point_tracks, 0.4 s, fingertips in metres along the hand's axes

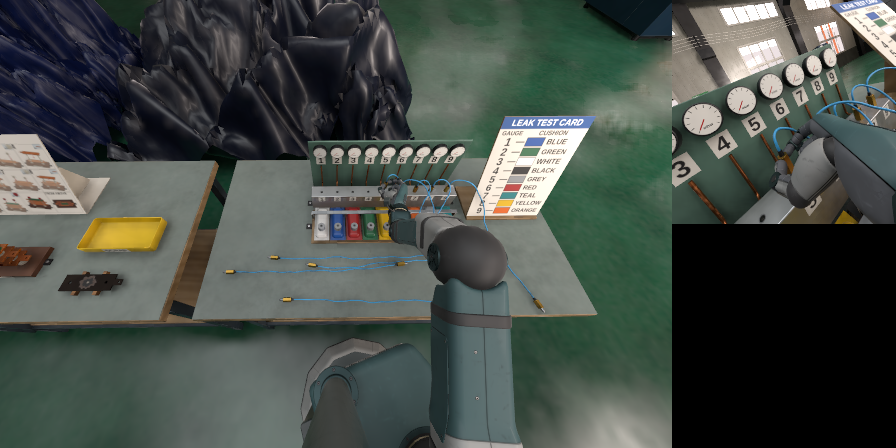R 178 -151 842, -53 -50 68, 80 -55 23, 1, tips 19 37 106, 18 61 107, 7 45 62. Base. Head 70 60. Camera 1565, 0 -50 -87
0: (406.5, 196.1, 0.759)
1: (380.3, 184.4, 0.839)
2: (384.5, 181.5, 0.844)
3 thumb: (0.019, 0.037, 0.106)
4 index: (0.018, 0.061, 0.107)
5 middle: (0.007, 0.045, 0.062)
base: (0.000, 0.000, 0.000)
head: (1.226, 1.046)

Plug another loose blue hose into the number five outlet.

0: (405.2, 198.8, 0.772)
1: (379.8, 186.6, 0.851)
2: (383.8, 183.8, 0.855)
3 thumb: (0.019, 0.046, 0.101)
4 index: (0.020, 0.052, 0.103)
5 middle: (0.007, 0.045, 0.063)
